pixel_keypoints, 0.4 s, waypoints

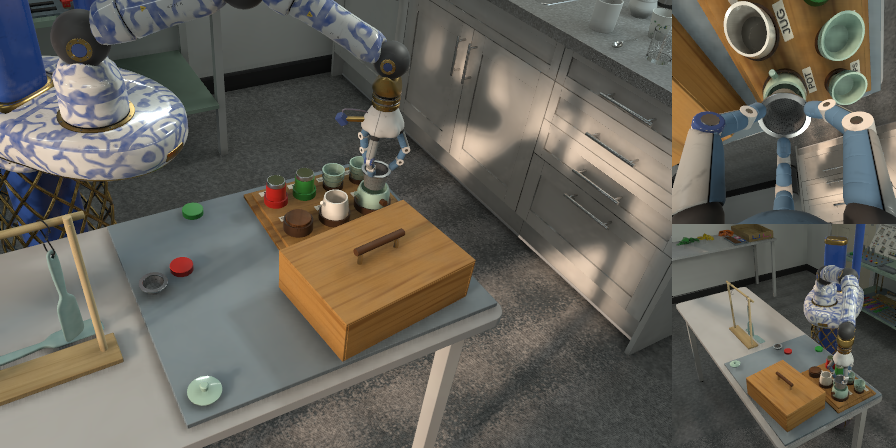R 92 -134 1459, -7 77 64, 42 -56 72, 51, tips 0 -31 146, 30 17 146, -30 17 146. Base. Camera 979, 6 -76 -64

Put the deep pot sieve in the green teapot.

R546340501536419505545400497t500505499i493496498m507497498 B500500500
